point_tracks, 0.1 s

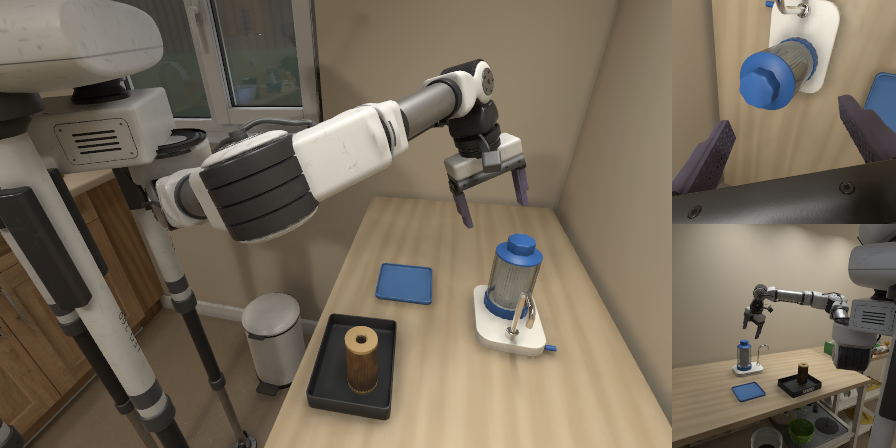R 283 -26 602, 41 80 45, -91 40 12, 90. Base. Camera 555, -6 -86 -50
0: (478.8, 148.2, 0.549)
1: (523.5, 195.8, 0.595)
2: (464.1, 220.6, 0.609)
base: (0.000, 0.000, 0.000)

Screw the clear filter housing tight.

0: (443.4, 147.9, 0.551)
1: (502.0, 184.4, 0.588)
2: (446.8, 219.2, 0.609)
